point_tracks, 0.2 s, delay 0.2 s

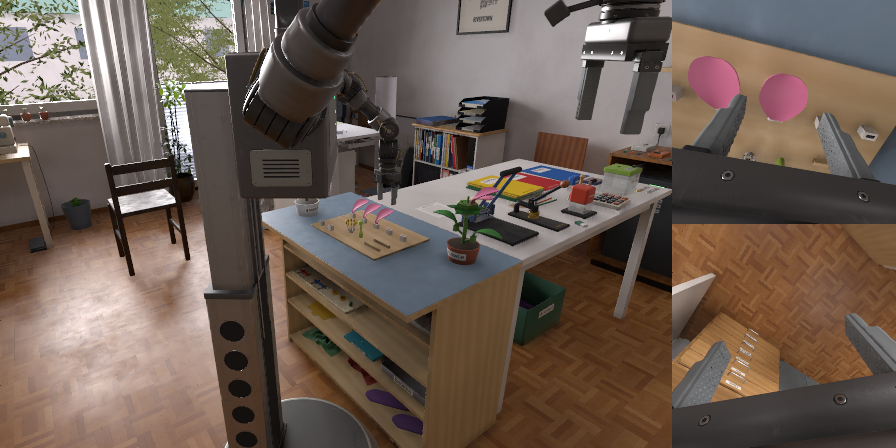R 370 -146 581, 2 93 38, 5 -38 92, 110. L 205 -100 1715, 2 93 38, 58 30 -76, 70. Base. Camera 681, -2 -93 -38
0: (626.3, 19.5, 0.536)
1: (633.3, 124.1, 0.521)
2: (582.1, 110.1, 0.642)
10: (386.6, 169.5, 1.669)
11: (393.4, 201.2, 1.681)
12: (378.5, 195.6, 1.748)
base: (0.000, 0.000, 0.000)

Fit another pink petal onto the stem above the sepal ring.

0: (625.7, 19.3, 0.536)
1: (632.8, 123.9, 0.521)
2: (581.7, 109.9, 0.641)
10: (385.9, 174.6, 1.675)
11: (392.8, 206.2, 1.686)
12: (377.9, 200.4, 1.754)
base: (0.000, 0.000, 0.001)
